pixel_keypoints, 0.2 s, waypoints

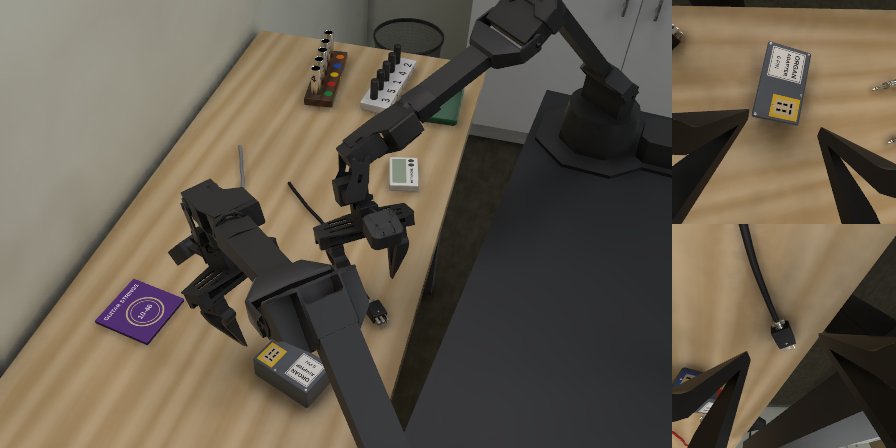R 55 84 1168, 15 90 42, 94 -26 23, 66. L -112 143 1070, 31 86 40, -62 50 -60, 66. Camera 929, 0 -73 -69

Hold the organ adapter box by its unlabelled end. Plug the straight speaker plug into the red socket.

R526488504511603502561578505 L395548508405680508446628507
